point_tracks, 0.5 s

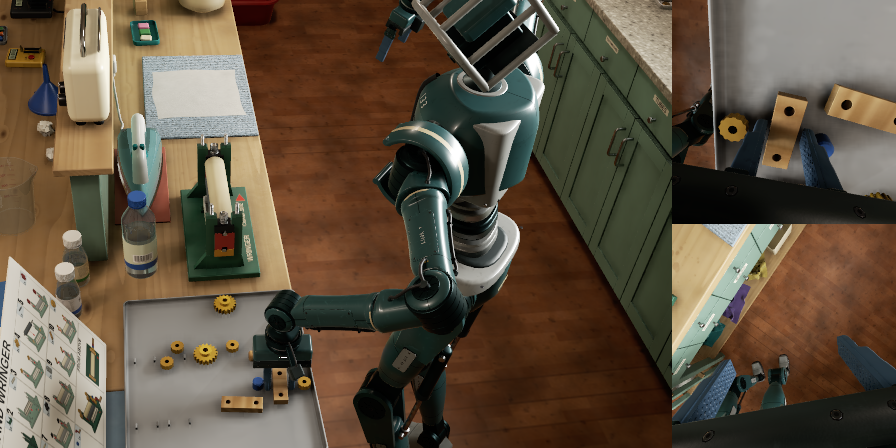R 138 -437 2203, -32 63 71, 50 -52 69, 110. L -112 314 1777, -9 75 66, -99 -1 -13, 36. Base. Camera 2286, 9 -75 -65
0: (409.9, 5.8, 2.118)
1: (379.2, 55.5, 2.158)
2: (403.2, 35.0, 2.248)
10: (281.9, 341.8, 1.698)
11: (264.4, 382.1, 1.773)
12: (292.8, 381.6, 1.781)
base: (0.000, 0.000, 0.000)

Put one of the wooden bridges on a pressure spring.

0: (409.8, 5.8, 2.118)
1: (379.1, 55.5, 2.158)
2: (403.1, 35.0, 2.248)
10: (281.7, 342.7, 1.700)
11: (264.1, 382.9, 1.776)
12: (292.5, 382.4, 1.783)
